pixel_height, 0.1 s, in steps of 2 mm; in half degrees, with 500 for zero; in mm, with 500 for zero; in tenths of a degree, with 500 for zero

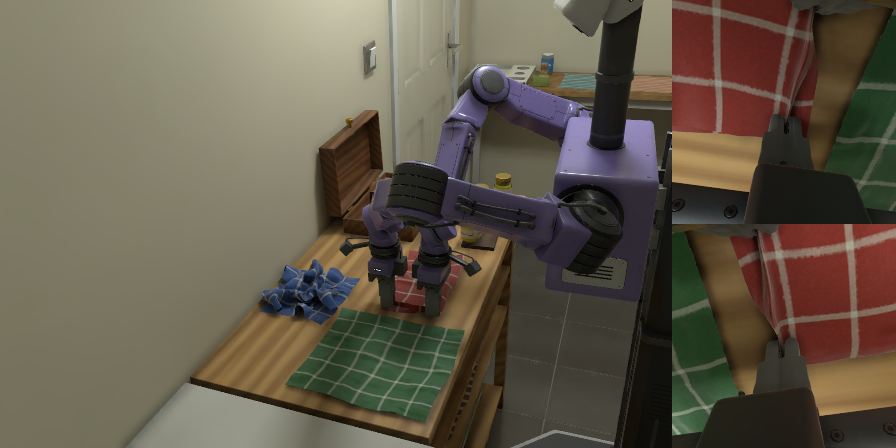R 160 828 1206, -3 100 0, 41 1 91, 3. L 64 828 1251, 2 100 0, -41 0 -91, 2. Base. Camera 1642, -3 45 89, 100 7 0

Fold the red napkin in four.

R432309405500500499497 L386300406500500500498 B500500500
